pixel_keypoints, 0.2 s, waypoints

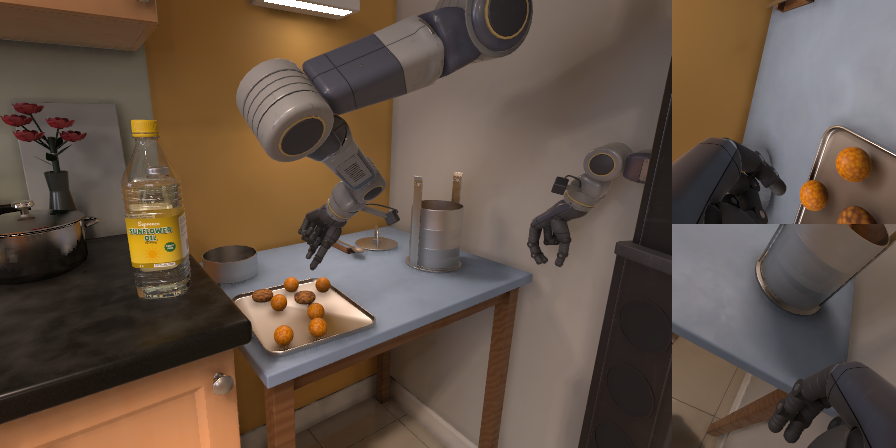R 478 79 848, 8 99 11, -41 -7 91, 25, tips 15 26 124, 23 67 125, 6 67 125, -10 40 66, -21 39 59. L -54 78 860, -48 87 9, 19 21 -96, 41, tips 15 -8 124, 15 -85 126, 6 -43 74, -10 -40 66, -21 -39 59. Base. Camera 403, 0 -97 -26

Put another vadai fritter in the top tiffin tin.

R710471500720552504703549496t500500500i500501501m500500500r500500499l500500500 L494505501471581498468566506t500500500i500500500m500500500r500500500l500500500 B500500500
